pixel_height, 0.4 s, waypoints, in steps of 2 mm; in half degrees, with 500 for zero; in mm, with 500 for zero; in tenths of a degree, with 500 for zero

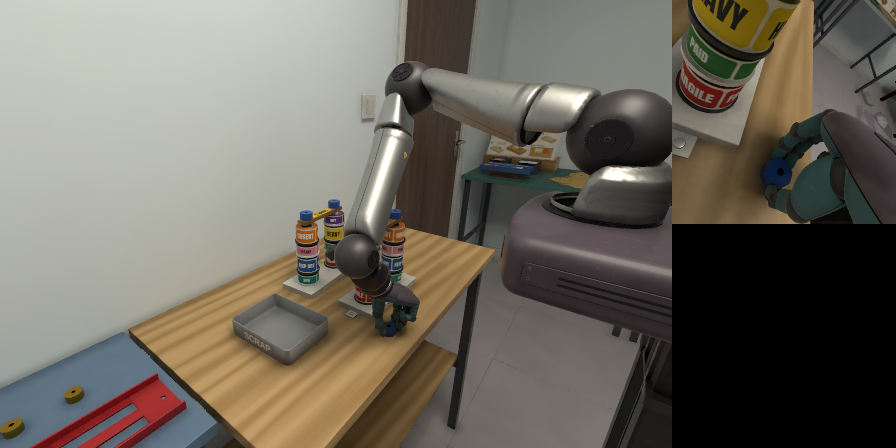R 113 465 613, 0 100 0, 79 0 62, 24, tips 15 27 124, 24 67 126, 7 66 125, -10 40 65, -21 39 58. Base. Camera 1283, 0 35 94, 100 0 0

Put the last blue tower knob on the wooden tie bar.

R389314423500479500483t502517495i499490498m499493497r500500496l501501496
